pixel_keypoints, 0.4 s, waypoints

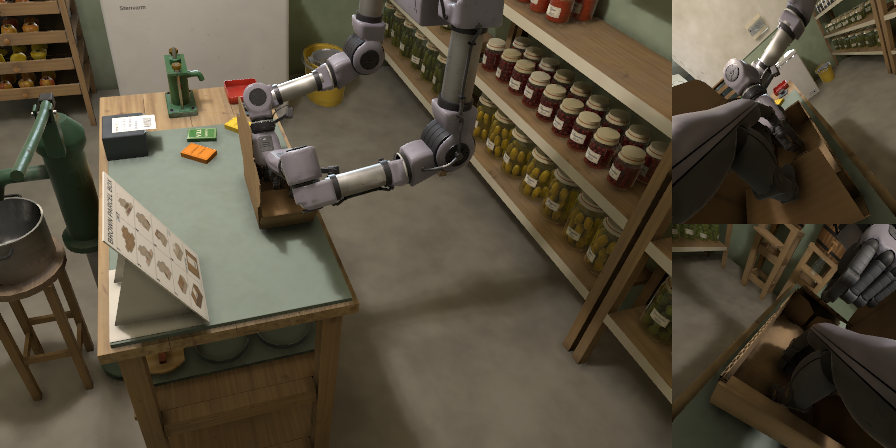R -159 -110 1477, -3 74 67, 31 64 -70, 24, tips 15 29 124, 22 69 125, 5 68 124, -11 41 64, -27 38 58. L -115 -99 1347, -14 56 82, 29 81 -51, 23, tips 15 -20 109, 23 -72 109, 5 -44 74, -11 -40 66, -27 -38 59. Base. Camera 1726, 6 -75 -66

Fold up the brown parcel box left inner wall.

R439385507439432509443449506t500495501i500502501m500502501r500500499l500500500 L461393458460457458455433462t500501500i500500500m500500500r500500500l500500500 B500500500
